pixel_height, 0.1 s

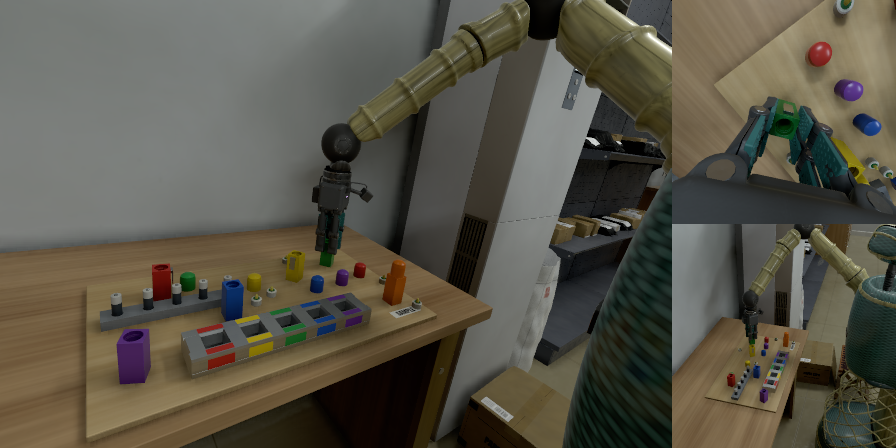R 20 288 753, 0 100 0, -26 0 -97, 27. Camera 355, 4 30 95, 99 -13 0

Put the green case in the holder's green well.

R328234088500500500490
